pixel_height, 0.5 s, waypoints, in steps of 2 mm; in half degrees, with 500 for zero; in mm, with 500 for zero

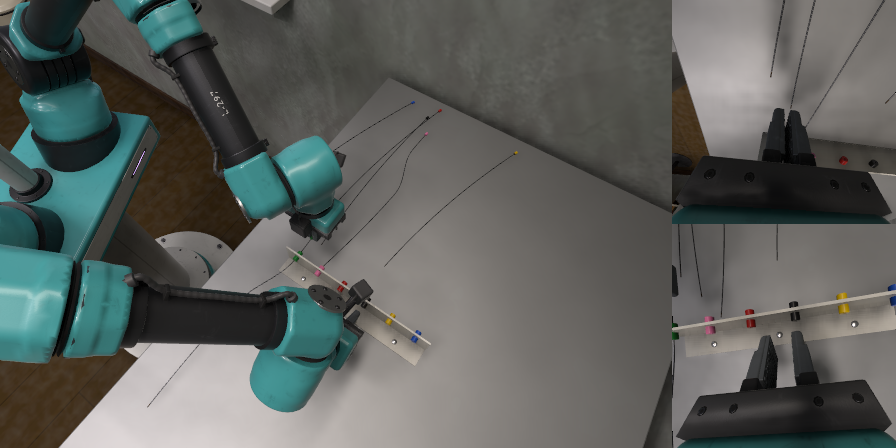R 0 668 162, 36 77 52, 82 0 -57, 20. L -48 663 326, 0 100 0, 82 0 -58, 5. Camera 1564, -2 89 45, 100 2 0

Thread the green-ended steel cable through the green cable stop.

L306240450500500500495
